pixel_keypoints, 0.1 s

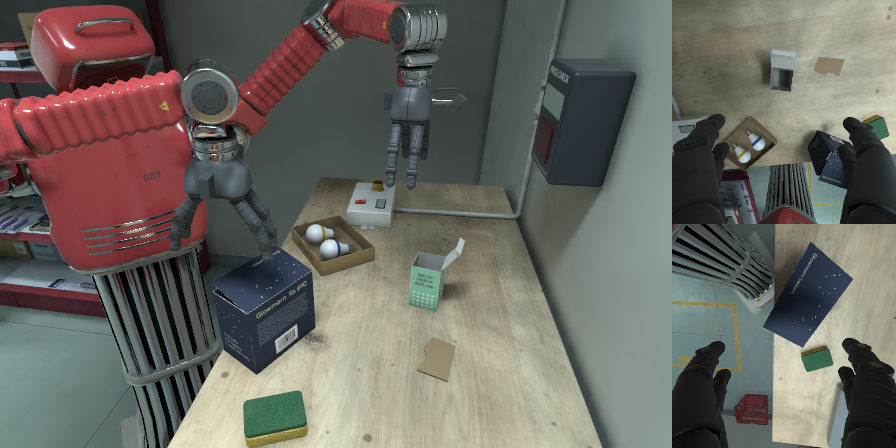R -176 29 668, -5 86 51, 99 11 -8, 126, tips 18 -74 147, 18 74 147, -18 74 147, -18 -74 147. L 136 -109 793, 2 88 48, -32 46 -83, 126, tips 18 74 147, 18 -74 147, -18 -74 147, -18 74 147. Camera 606, -2 -87 -48

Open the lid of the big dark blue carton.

R390430514355516529437546500 L575317499572436495570393503
